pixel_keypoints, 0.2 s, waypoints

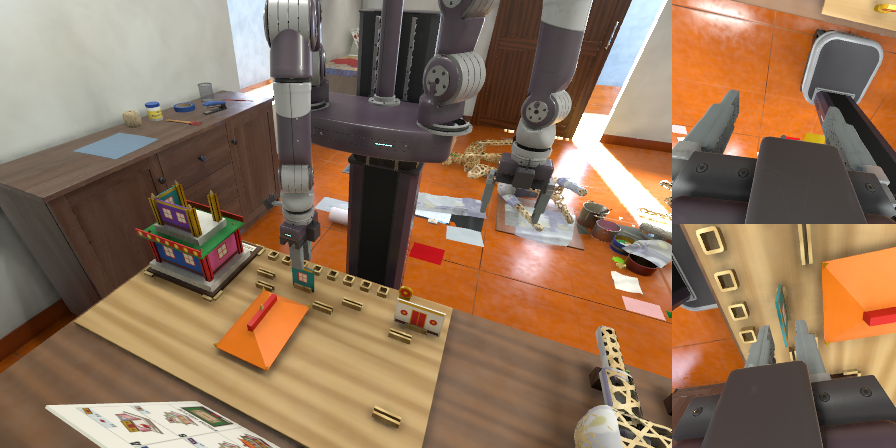R -83 86 814, -1 82 58, -42 52 -75, 26. L 384 -29 742, -1 82 57, -91 -24 34, 94. Base. Camera 1384, 1 -82 -58

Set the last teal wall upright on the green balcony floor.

R462491501469543501461560501 L689404500644471500699488500
